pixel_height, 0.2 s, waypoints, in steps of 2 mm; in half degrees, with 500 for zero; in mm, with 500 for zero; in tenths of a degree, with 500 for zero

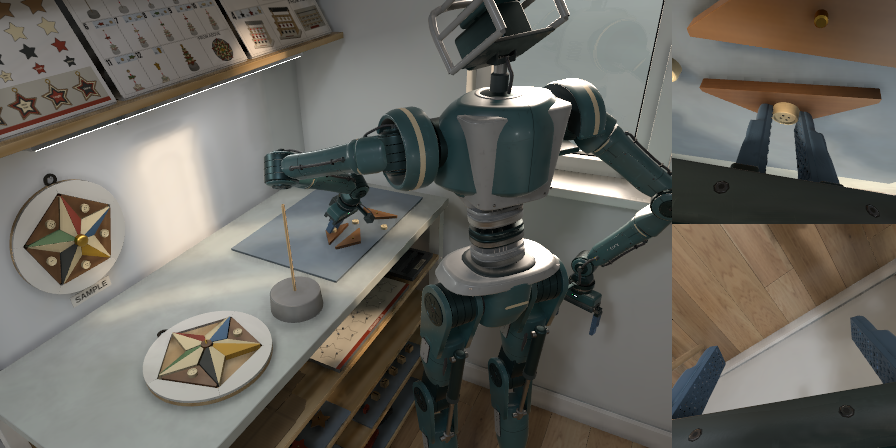R 643 1068 1233, -2 100 0, -61 -1 80, 110. L -72 807 1449, -40 84 37, -67 1 -74, 21. Base. Camera 1700, -4 48 88, 100 8 0

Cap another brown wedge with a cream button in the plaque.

R572320316500500500500 L332228444499500499479 B500500500
